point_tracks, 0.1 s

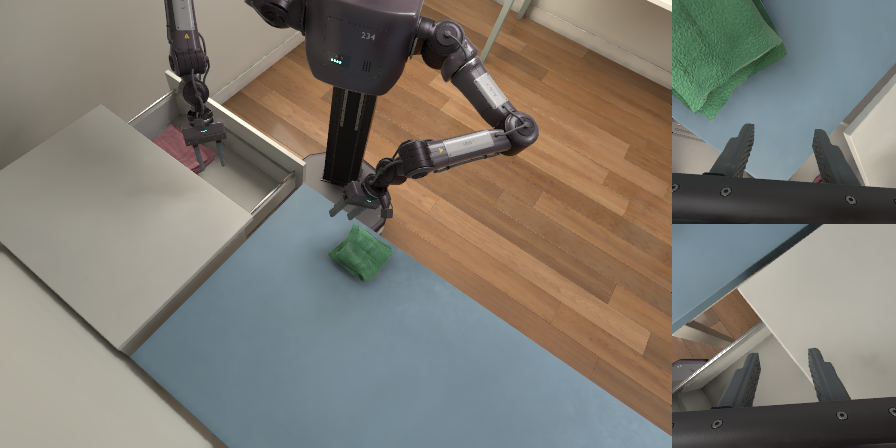R -356 -173 1247, 9 84 53, -94 24 -24, 47. L 18 -29 1232, -60 50 62, -76 -12 -63, 57. Base. Camera 1940, 9 -48 -87
0: (201.0, 122.7, 1.183)
1: (223.1, 160.4, 1.255)
2: (199.6, 165.4, 1.239)
10: (368.7, 189.7, 1.157)
11: (331.0, 211.0, 1.207)
12: (351.5, 214.7, 1.256)
base: (0.000, 0.000, 0.000)

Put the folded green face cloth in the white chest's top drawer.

0: (203.6, 124.8, 1.179)
1: (225.3, 162.9, 1.250)
2: (201.7, 167.6, 1.234)
10: (371.3, 190.5, 1.158)
11: (332.9, 212.4, 1.204)
12: (353.7, 215.7, 1.257)
